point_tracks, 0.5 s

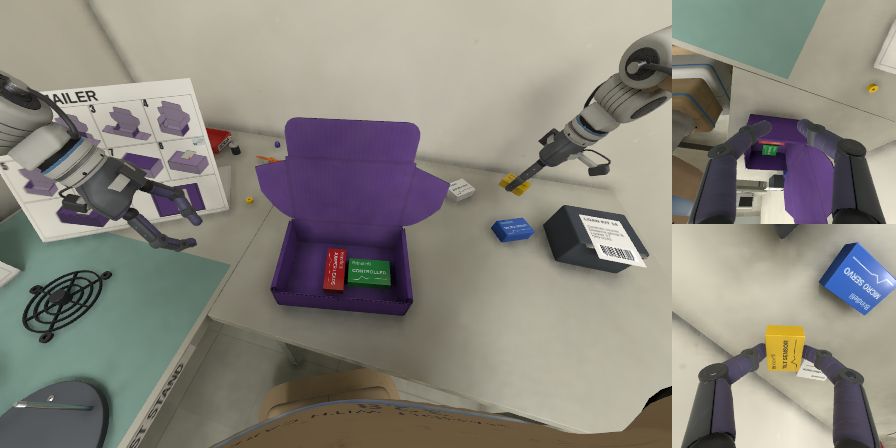R 446 -103 601, -15 46 88, -79 47 -38, 34, tips 0 -25 145, 0 25 146. L -250 10 418, 42 52 74, -15 -77 63, 30, tips 0 24 146, 0 -23 147. Base. Head -9 50. Camera 1272, 0 -63 -77
0: (562.5, 145.6, 0.496)
1: (521.1, 177.0, 0.611)
2: (509.9, 185.9, 0.591)
3: (0.000, -0.025, 0.145)
4: (0.000, 0.025, 0.146)
10: (113.2, 184.0, 0.329)
11: (192.7, 217.9, 0.434)
12: (186.3, 240.6, 0.403)
13: (0.000, 0.024, 0.146)
14: (0.000, -0.023, 0.147)
base: (0.000, 0.000, 0.000)
head: (-0.150, 0.881)

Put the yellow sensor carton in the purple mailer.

0: (574.9, 133.6, 0.472)
1: (527.9, 170.1, 0.584)
2: (519.7, 176.5, 0.569)
3: (0.000, -0.011, 0.140)
4: (0.000, 0.004, 0.138)
10: (113.2, 184.0, 0.330)
11: (192.7, 217.8, 0.434)
12: (186.3, 240.6, 0.403)
head: (-0.148, 0.880)
